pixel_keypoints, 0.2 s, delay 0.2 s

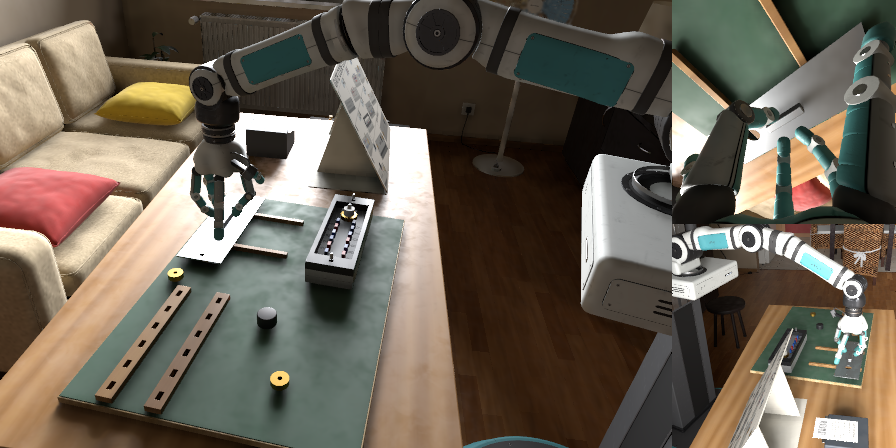R -222 -31 1031, -5 85 53, -98 -15 15, 30, tips 0 -23 146, 109 -35 133, 13 19 147, -14 19 147, -112 -36 129. Base. Camera 591, 5 -85 -53

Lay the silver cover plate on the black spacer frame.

R385406511398490511379485509t500504500i504499496m496495500r503496500l500500500 B500500500
